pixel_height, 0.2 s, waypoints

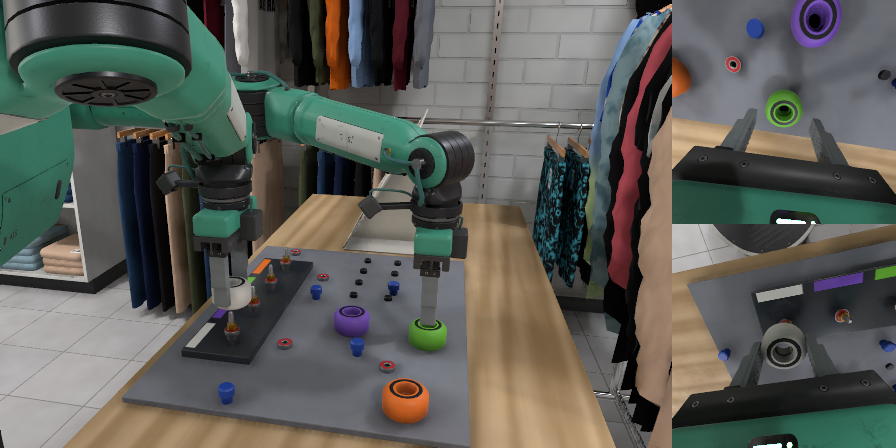R -143 320 705, 0 100 0, 21 0 98, 53. L 136 348 717, 0 100 0, 20 0 98, 68. Base. Camera 421, 0 30 95, 100 -1 0

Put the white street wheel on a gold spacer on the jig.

R229287099501500500490 L429303074500500499500 B500500500
